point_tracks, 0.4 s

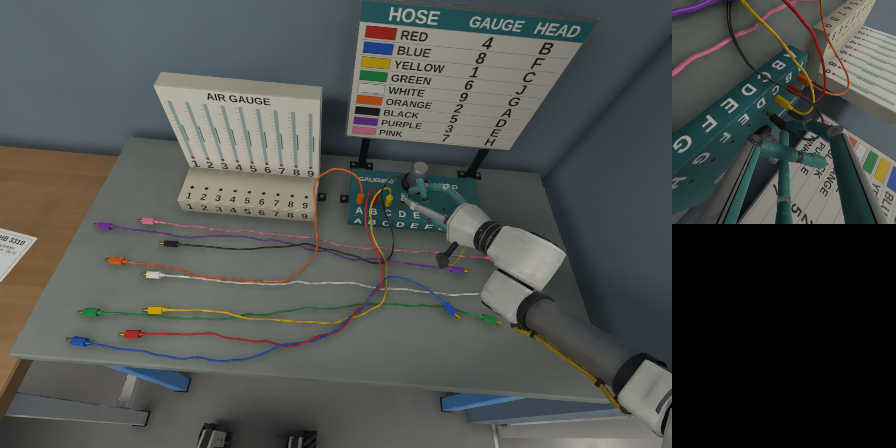R 165 -63 761, -50 -41 76, -20 -80 -56, 35, tips 0 53 154, 7 6 200, -8 5 201. Base. Camera 692, 6 -53 -84
0: (448.2, 215.9, 0.670)
1: (408.8, 205.3, 0.777)
2: (407.0, 184.6, 0.746)
3: (0.000, 0.053, 0.154)
4: (0.007, 0.006, 0.200)
5: (-0.008, 0.005, 0.201)
base: (0.000, 0.000, 0.000)

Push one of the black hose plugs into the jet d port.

0: (447.0, 217.6, 0.678)
1: (408.1, 203.5, 0.780)
2: (406.8, 188.8, 0.757)
3: (0.000, 0.054, 0.154)
4: (-0.003, 0.004, 0.197)
5: (0.003, 0.004, 0.197)
